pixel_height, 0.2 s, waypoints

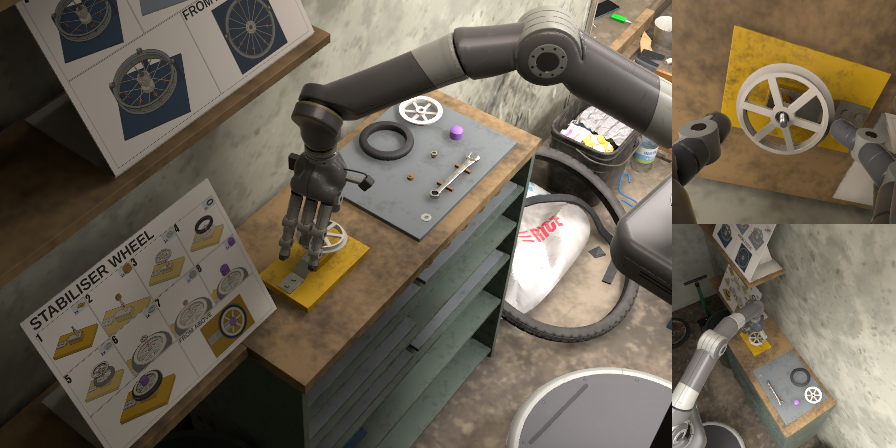R -29 1312 1242, -1 100 -2, -42 -2 -91, 88, tips 0 -59 176, 30 99 175, 0 52 178, -30 99 175. Camera 1424, 0 73 69, 100 0 0

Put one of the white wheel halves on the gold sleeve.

R326203136500502500520t500488500i500512493m500514500r500512492
